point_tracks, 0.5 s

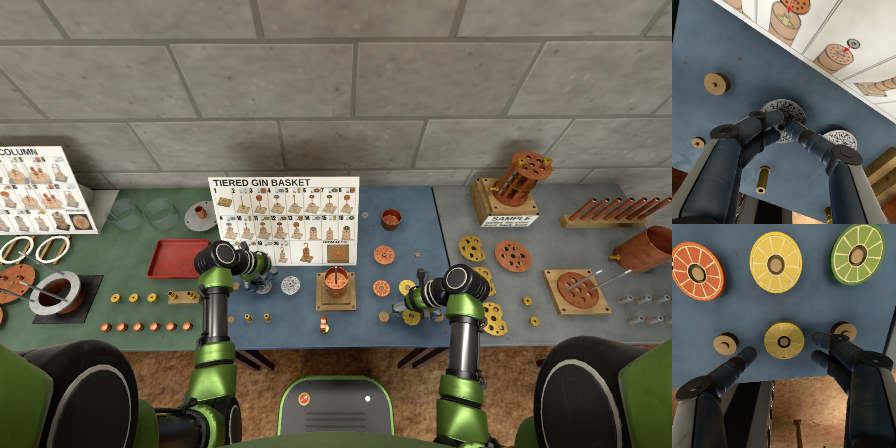R 220 253 862, 1 53 85, 100 -1 -1, 60, tips 0 -39 145, 12 38 147, -12 38 147. L -222 177 921, -2 53 85, 90 -36 24, 3, tips 0 11 144, 12 -9 146, -12 -10 146. Base. Head 0 58. Camera 912, 0 -53 -85
0: (422.3, 298.8, 0.760)
1: (398.5, 312.3, 0.862)
2: (426.6, 311.9, 0.862)
3: (0.000, -0.039, 0.145)
4: (0.012, 0.038, 0.147)
5: (-0.012, 0.038, 0.147)
10: (253.3, 264.9, 0.820)
11: (265.3, 279.7, 0.924)
12: (258.0, 282.8, 0.918)
13: (0.000, 0.011, 0.144)
14: (0.012, -0.009, 0.146)
15: (-0.012, -0.010, 0.146)
base: (0.000, 0.000, 0.000)
head: (-0.001, 1.013)

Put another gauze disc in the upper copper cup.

0: (422.3, 298.9, 0.760)
1: (398.4, 312.4, 0.862)
2: (426.7, 312.0, 0.861)
3: (0.000, -0.039, 0.146)
10: (276.9, 256.4, 0.736)
11: (286.7, 273.9, 0.840)
12: (279.9, 276.8, 0.835)
13: (0.000, 0.008, 0.144)
14: (0.012, -0.007, 0.145)
15: (-0.012, -0.006, 0.145)
